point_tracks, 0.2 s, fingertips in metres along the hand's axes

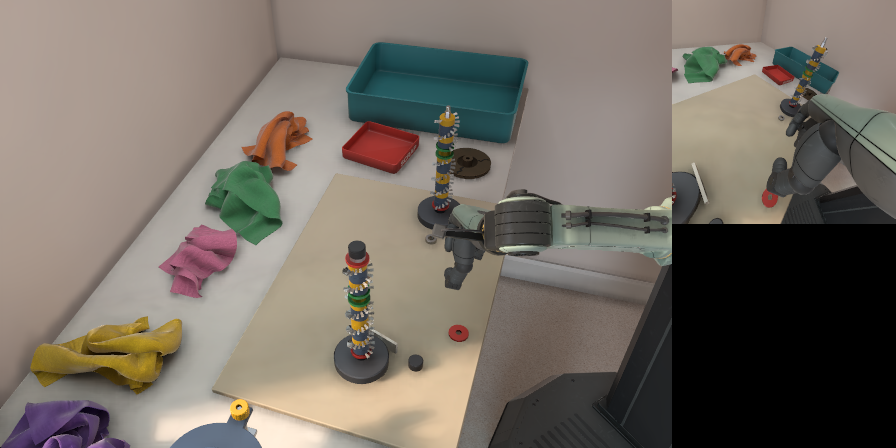R 193 69 1109, -22 68 70, 11 -69 71, 27, tips 22 24 128, 22 88 130, 8 52 90, -13 48 80. Camera 960, -5 -73 -68
0: (473.7, 214.8, 1.025)
1: (448.1, 273.5, 1.092)
2: (447.8, 253.3, 1.126)
3 thumb: (0.022, 0.024, 0.128)
4 index: (0.022, 0.088, 0.130)
5 middle: (0.008, 0.052, 0.090)
6 ring: (-0.013, 0.048, 0.080)

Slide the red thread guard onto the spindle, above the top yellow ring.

0: (477.9, 246.1, 1.033)
1: (450.2, 302.2, 1.099)
2: (450.7, 281.6, 1.133)
4 index: (0.023, 0.088, 0.130)
6 ring: (-0.013, 0.049, 0.080)
